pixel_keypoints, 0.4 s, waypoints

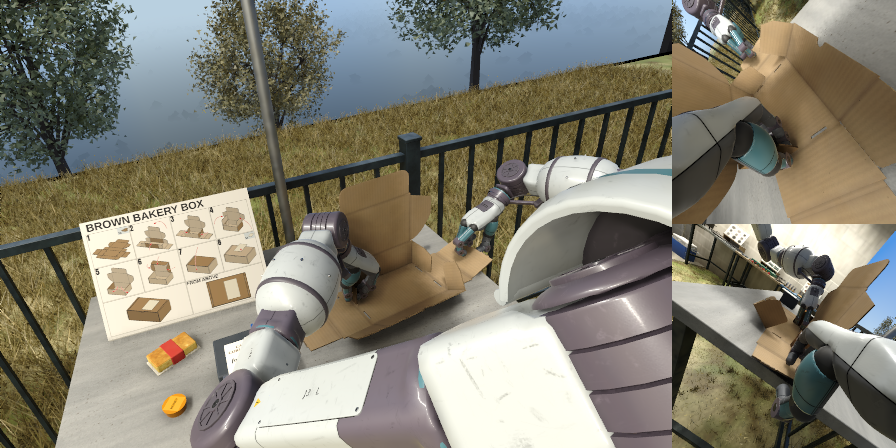R 379 88 1208, -17 92 36, -87 4 -50, 23, tips 24 28 133, 25 89 135, 9 54 93. L 43 181 1097, -20 78 60, -85 16 -50, 11, tips 23 -48 153, 32 -65 148, 6 -93 151. Base. Camera 722, -10 -86 -49

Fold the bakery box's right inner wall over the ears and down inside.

R640489497635547499621549496t500500500i500500500m499500500 L529550518511605506518604502t502480493i498514492m501499502 B500500500
